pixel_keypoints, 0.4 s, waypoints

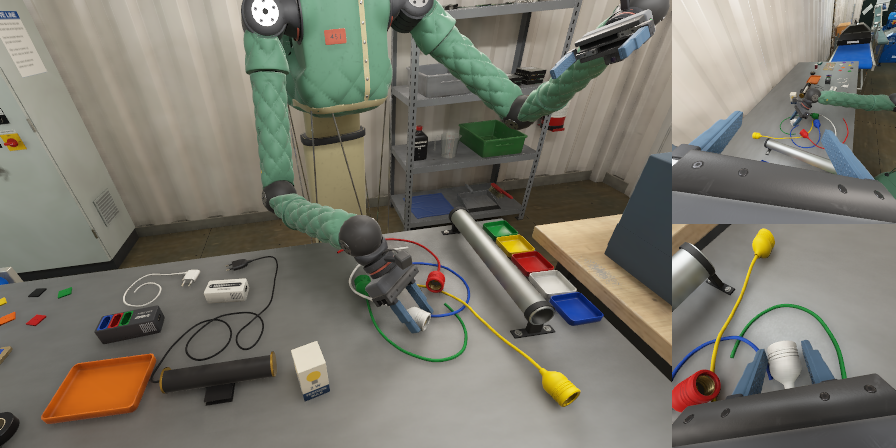R 173 193 678, 59 81 0, -63 46 -62, 48. L 488 -314 637, -73 63 -26, -41 -10 90, 110. Camera 571, -8 -84 -54

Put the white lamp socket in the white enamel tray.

R548568500588628491577649510 L780213500
